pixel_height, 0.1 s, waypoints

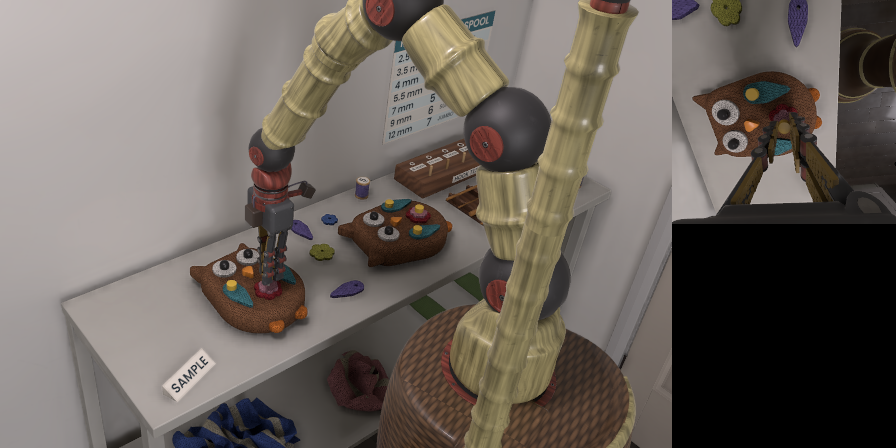R -63 970 1163, 0 100 -1, 59 -1 -81, 18. Base. Camera 1085, 4 59 81, 100 -7 0

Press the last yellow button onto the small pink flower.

R268272104501500501482 B500500500
